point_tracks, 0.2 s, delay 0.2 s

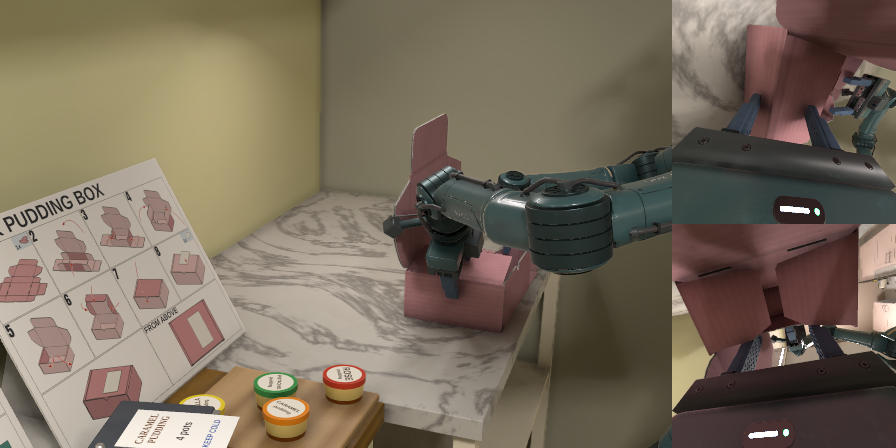R 267 34 1524, -38 48 -79, 92 12 -37, 65. L 194 78 1365, 21 58 79, 33 -80 50, 63. Base. Camera 549, 1 -96 -29
0: (501.0, 210.4, 1.619)
1: (462.0, 238.9, 1.540)
2: (509.1, 245.3, 1.509)
10: (449.0, 228.5, 1.270)
11: (463.5, 250.6, 1.386)
12: (450.1, 293.8, 1.344)
base: (0.000, 0.000, 0.000)

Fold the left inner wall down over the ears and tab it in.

0: (500.0, 215.2, 1.622)
1: (460.7, 244.5, 1.544)
2: (507.3, 251.4, 1.513)
10: (465.0, 222.7, 1.298)
11: (466.6, 264.9, 1.403)
12: (451.5, 295.9, 1.349)
